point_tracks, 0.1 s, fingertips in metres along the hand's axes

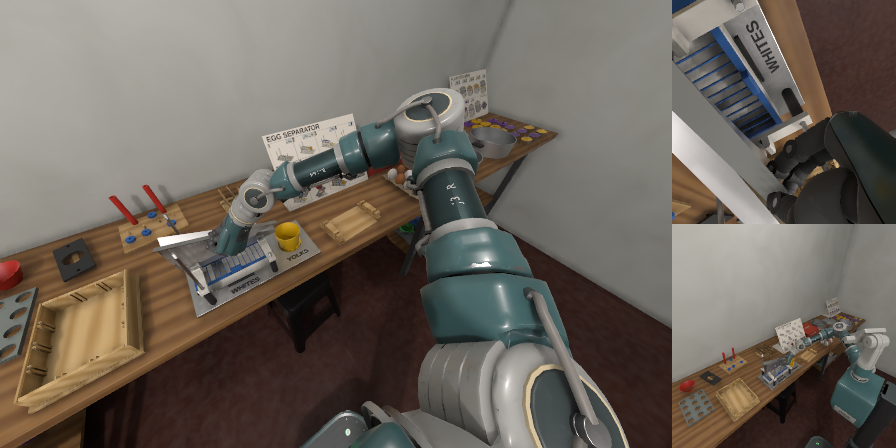R -309 34 566, -91 1 42, 10 98 18, 0, tips 15 40 123, 27 49 124, 7 51 125, -11 42 56, -22 41 51. Base. Head -35 45. Camera 626, 0 -70 -71
0: (248.0, 237.2, 0.515)
1: (212.0, 232.6, 0.564)
2: (213.6, 240.3, 0.568)
3 thumb: (0.015, 0.040, 0.123)
4 index: (0.027, 0.049, 0.124)
5 middle: (0.007, 0.051, 0.125)
6 ring: (-0.011, 0.042, 0.056)
7 little: (-0.022, 0.041, 0.051)
base: (0.000, 0.000, 0.000)
head: (-0.611, 0.786)

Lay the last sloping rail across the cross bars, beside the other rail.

0: (248.0, 237.1, 0.516)
1: (212.1, 232.4, 0.565)
2: (213.6, 240.2, 0.569)
3 thumb: (0.018, 0.075, 0.103)
4 index: (0.019, 0.035, 0.117)
5 middle: (0.004, 0.031, 0.112)
6 ring: (-0.011, 0.043, 0.056)
7 little: (-0.021, 0.041, 0.052)
